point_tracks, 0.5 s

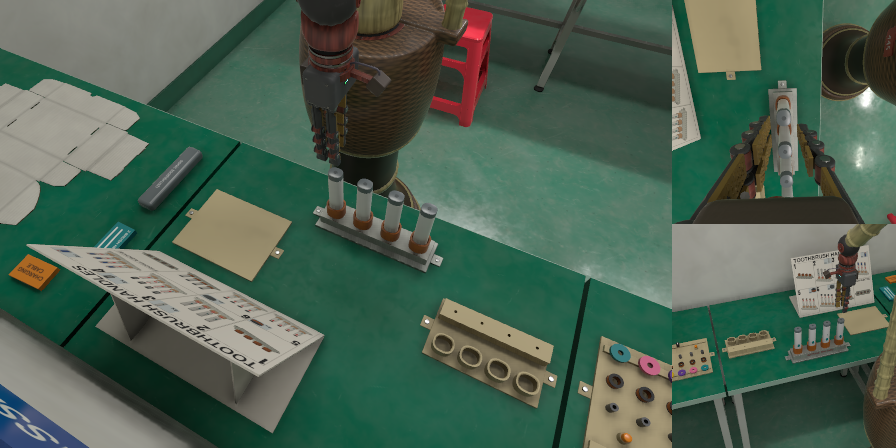R -3 -146 742, 2 54 84, 46 -75 47, 34. Base. Camera 787, -2 -55 -84
0: (331.3, 90.5, 0.641)
1: (326.4, 153.7, 0.729)
2: (340.0, 134.1, 0.755)
base: (0.000, 0.000, 0.000)

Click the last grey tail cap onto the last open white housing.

done
